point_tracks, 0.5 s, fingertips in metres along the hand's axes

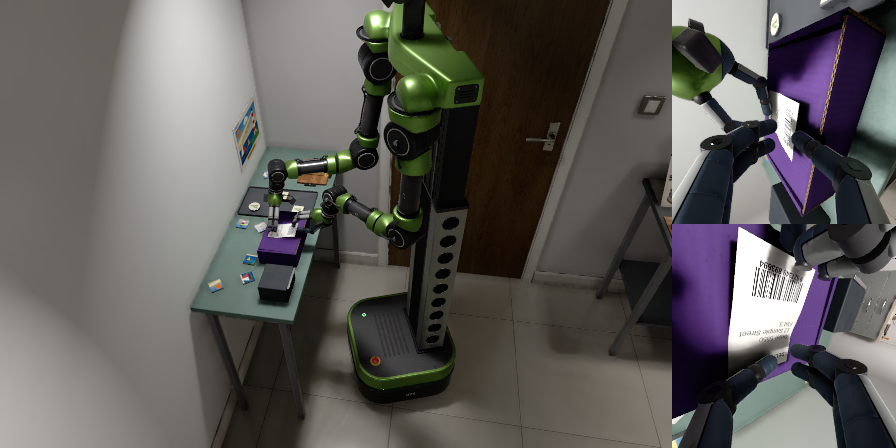R -255 15 2041, -8 100 3, 12 4 -99, 13, tips 0 -16 145, 12 15 146, -12 15 147. L -152 9 2026, -83 29 48, 53 67 52, 16, tips 0 17 146, 12 -16 147, -12 -16 146. Base. Camera 2364, -4 -72 -69
0: (274.0, 197.1, 2.037)
1: (271.7, 226.6, 2.058)
2: (271.7, 227.0, 2.025)
3 thumb: (0.000, -0.016, 0.145)
4 index: (0.012, 0.015, 0.146)
5 middle: (-0.012, 0.015, 0.147)
10: (321.7, 216.4, 1.969)
11: (299.6, 228.1, 2.036)
12: (294.5, 222.2, 2.017)
13 thumb: (0.000, 0.017, 0.146)
14 index: (0.012, -0.016, 0.147)
15 middle: (-0.012, -0.016, 0.146)
base: (0.000, 0.000, 0.000)

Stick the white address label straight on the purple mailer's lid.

0: (274.5, 198.3, 2.044)
1: (272.4, 227.5, 2.078)
2: (272.3, 228.4, 2.018)
3 thumb: (0.000, -0.043, 0.149)
4 index: (0.012, 0.015, 0.147)
10: (329.9, 222.5, 1.954)
11: (308.3, 234.9, 2.022)
12: (302.9, 229.0, 2.004)
